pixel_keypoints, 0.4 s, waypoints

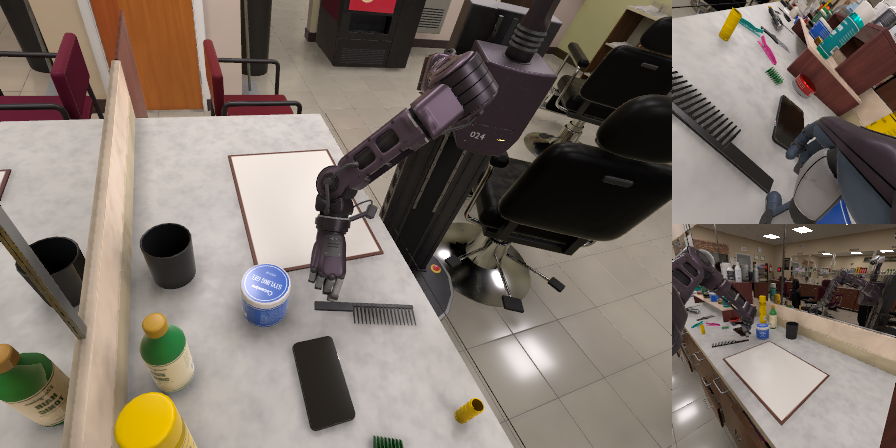R -15 124 683, -21 74 64, 7 66 -74, 25, tips 13 12 92, 14 62 92, 5 37 63, -8 33 56, -18 32 51. Camera 622, 17 -68 -71

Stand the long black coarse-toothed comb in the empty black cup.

R496564516486605520487630531t500505498i501495499m501500499r500501499l500501499
